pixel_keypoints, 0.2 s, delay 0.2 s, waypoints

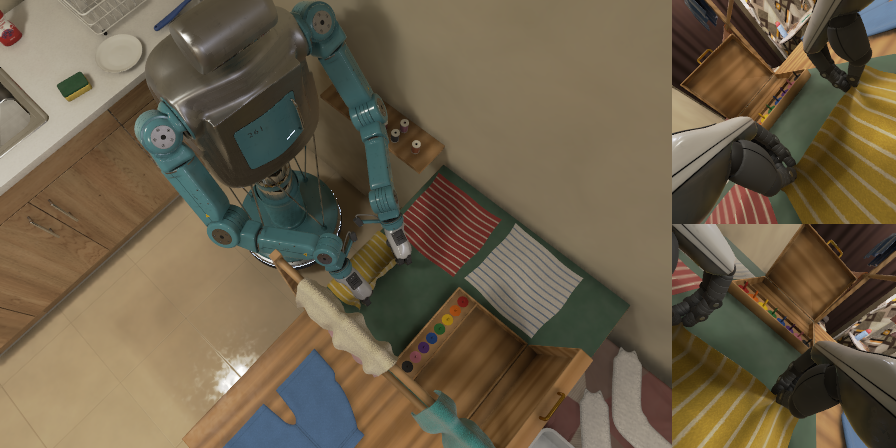R 75 205 1386, 9 39 92, 64 68 -35, 0, tips 10 47 121, 21 50 124, 5 56 125. L 186 98 1420, 9 39 92, -50 -78 38, 0, tips 16 -43 122, 22 -56 124, 4 -54 124. Base. Camera 2226, -6 -35 -94

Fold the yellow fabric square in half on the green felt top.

R530594494530608493535616493t509525487i498483491m500487494 L570534494566553494570561493t501492497i499508497m500501500 B500500500
